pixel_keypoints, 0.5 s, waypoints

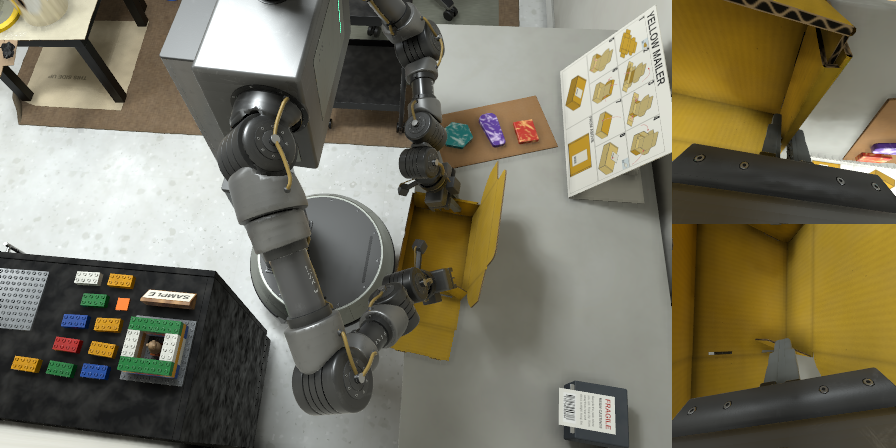R 258 134 1254, 56 2 83, 80 -27 -54, 0. L 313 -49 1372, 57 44 69, 23 -90 38, 9. Base. Camera 2101, -7 -41 -91

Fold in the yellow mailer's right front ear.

R552639456563611466575609464 L598436500619465499618475501 B500500500
